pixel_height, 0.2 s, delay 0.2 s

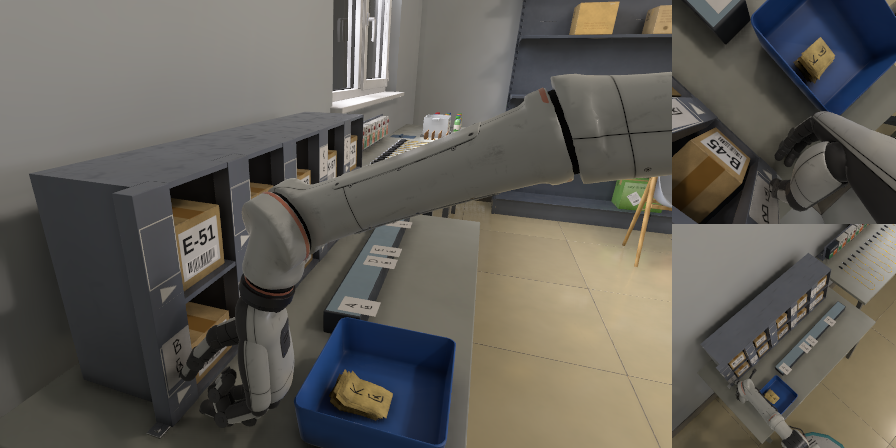R -181 421 453, -81 58 11, 57 81 -12, 32, tips 21 40 177, 34 93 178, 9 93 178, -14 57 93, -30 55 84. Base. Camera 485, 0 36 93, 100 -1 0

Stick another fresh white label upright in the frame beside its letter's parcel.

R194392064500500500501t500499500m500501500r500500500l500500499 B500500500
